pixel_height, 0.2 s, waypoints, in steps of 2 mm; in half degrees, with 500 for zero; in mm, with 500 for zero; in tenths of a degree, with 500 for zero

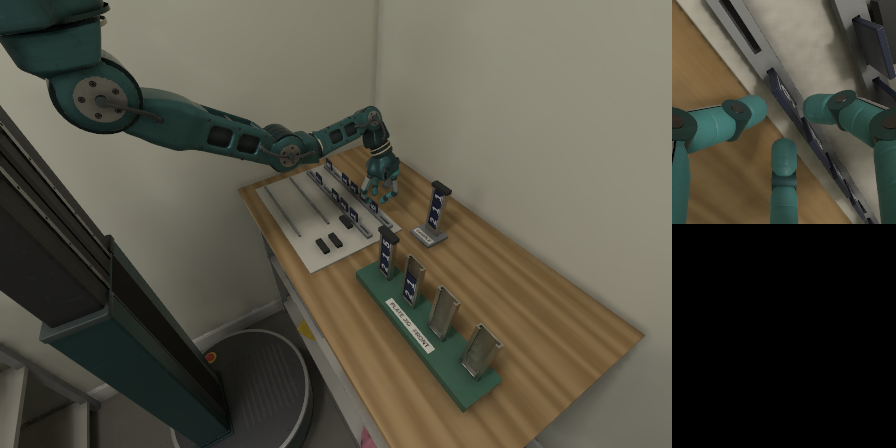R 93 629 774, -13 99 3, -86 -13 49, 29, tips 0 -22 152, 20 12 152, -19 11 152. Base. Camera 1551, -3 69 72, 100 5 0

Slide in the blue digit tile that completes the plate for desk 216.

R375200453500500500493t500504500i497498500m504498500 B500500500
